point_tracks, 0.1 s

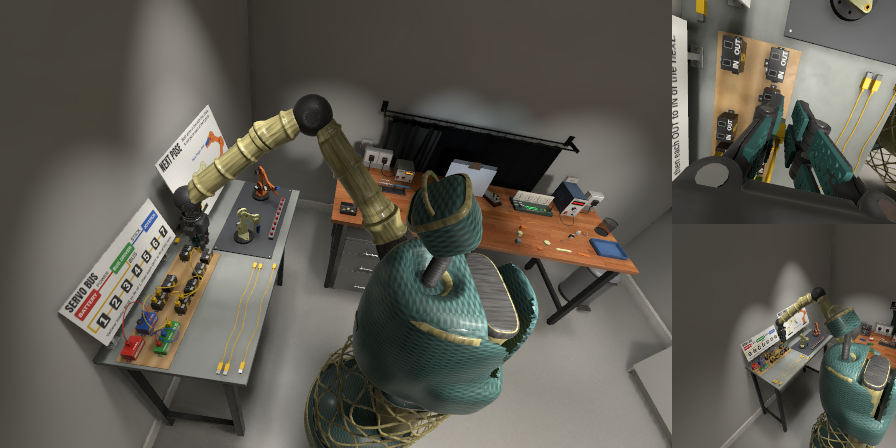R -505 69 1205, -13 65 75, 98 21 -2, 13. Base. Camera 1140, 15 -70 -70
0: (193.6, 220.4, 1.115)
1: (195.9, 240.4, 1.205)
2: (204.4, 242.3, 1.205)
base: (0.000, 0.000, 0.000)

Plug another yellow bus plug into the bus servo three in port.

0: (190.7, 221.9, 1.155)
1: (190.6, 247.3, 1.221)
2: (195.8, 248.2, 1.222)
